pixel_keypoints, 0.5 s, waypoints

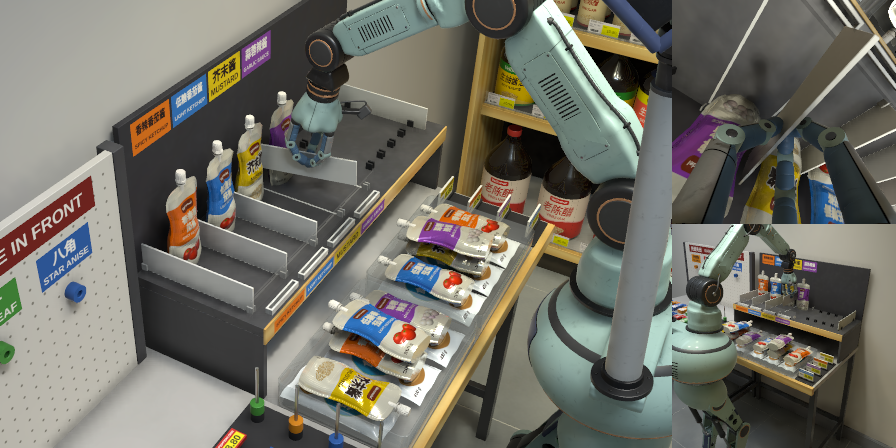R -54 -126 1753, -19 74 65, -31 58 -75, 0, tips 0 -9 146, 4 5 146, -5 5 144. Base. Camera 1214, 4 -80 -60

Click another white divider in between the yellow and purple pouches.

R476323502471387510459411493t500531477i467479464m532480468 B500500500
